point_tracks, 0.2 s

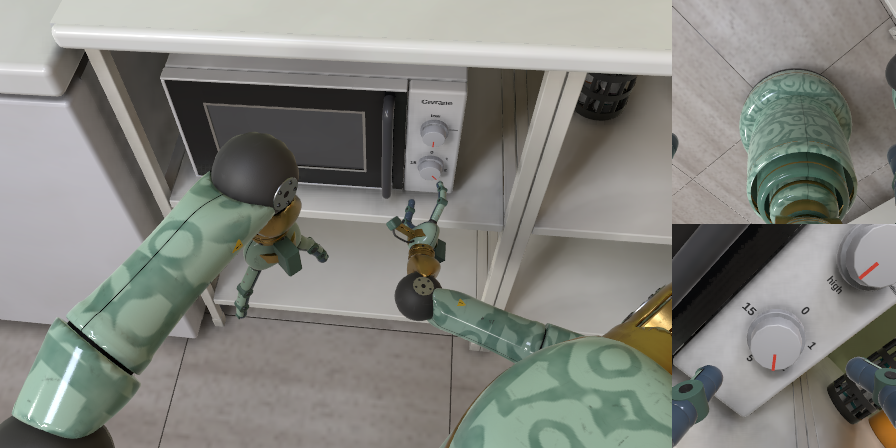R 136 -43 1007, 12 -83 55, 58 -38 -71, 51, tips 0 -31 96, 0 31 97. L -53 59 658, 5 56 83, 79 -53 31, 83, tips 0 50 96, 0 -49 97. Camera 1430, -5 -56 -83
0: (420.1, 262.8, 0.941)
1: (408.7, 204.4, 1.032)
2: (440.7, 185.0, 0.981)
3: (0.000, -0.031, 0.096)
4: (0.000, 0.031, 0.097)
10: (264.2, 212.8, 0.559)
11: (322.6, 253.5, 0.674)
12: (238.1, 311.6, 0.642)
13: (0.000, 0.050, 0.096)
14: (0.000, -0.049, 0.097)

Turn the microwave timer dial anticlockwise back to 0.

0: (422.7, 254.7, 0.953)
1: (413.4, 196.3, 1.041)
2: (440.6, 179.5, 0.997)
3: (0.000, -0.026, 0.097)
4: (0.000, 0.026, 0.097)
10: (264.3, 212.7, 0.559)
11: (322.6, 253.5, 0.674)
12: (238.2, 311.4, 0.642)
